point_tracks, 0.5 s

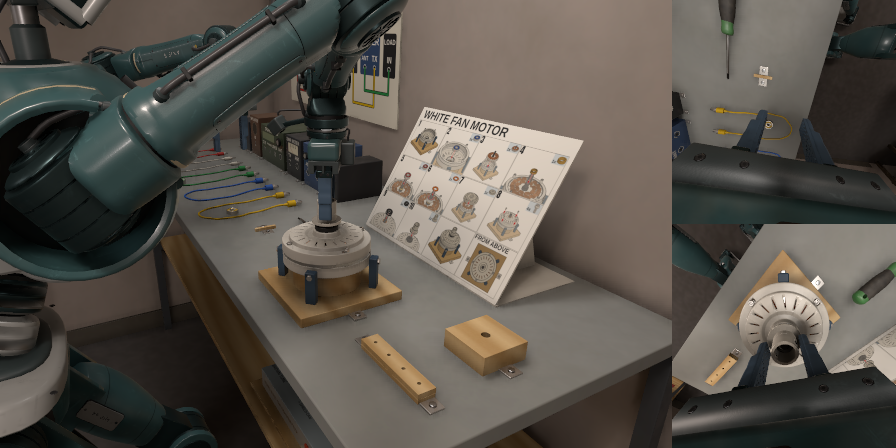R -15 -28 848, 0 93 37, 8 -37 93, 41. L -226 -170 1090, -1 93 36, -91 15 -40, 46. Base. Camera 436, 0 -93 -36
0: (325.7, 135.1, 0.804)
1: (324.1, 212.8, 0.820)
2: (327.8, 200.6, 0.876)
10: (225.6, 86.1, 1.046)
11: (214.1, 145.0, 1.077)
12: (244.6, 142.4, 1.103)
base: (0.000, 0.000, 0.000)

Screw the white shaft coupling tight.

0: (325.4, 134.7, 0.805)
1: (342.0, 208.8, 0.837)
2: (309.5, 203.3, 0.861)
10: (225.7, 86.2, 1.046)
11: (214.1, 145.1, 1.077)
12: (244.6, 142.5, 1.103)
